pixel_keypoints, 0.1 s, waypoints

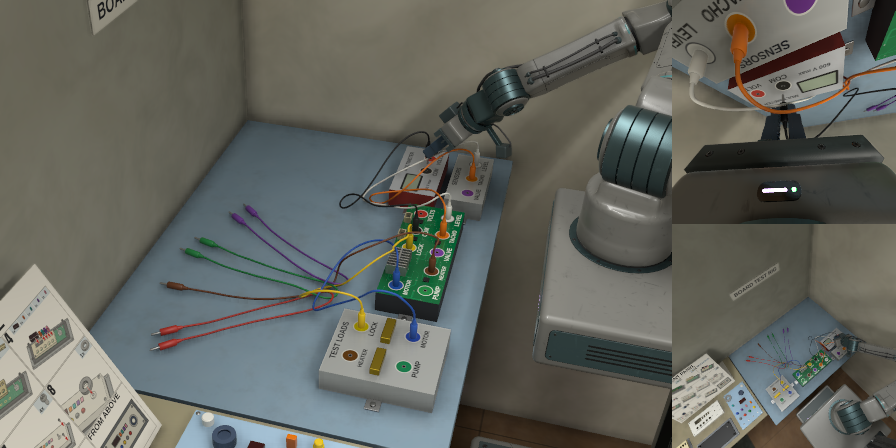R 196 -151 1776, -52 41 75, -59 46 -66, 10. Base. Camera 1008, 1 -81 -58

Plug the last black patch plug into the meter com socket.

R632346501598386499592392503 B500500500
